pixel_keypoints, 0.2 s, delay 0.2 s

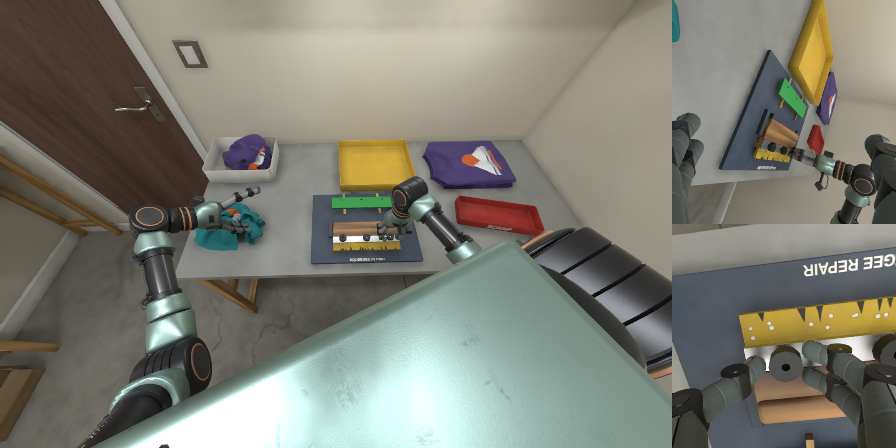R 196 41 796, 0 53 85, -100 -3 2, 28, tips 0 -23 145, 12 22 147, -12 22 146. L -256 -39 669, 70 -16 70, 41 -71 -57, 126, tips 0 75 145, 12 -74 147, -12 -74 147. Base. Camera 1554, 0 -53 -85

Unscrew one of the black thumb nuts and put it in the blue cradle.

R562488498560525483548507514t500499501i500500500m500501501 L370487500419450500409505500 B500500500
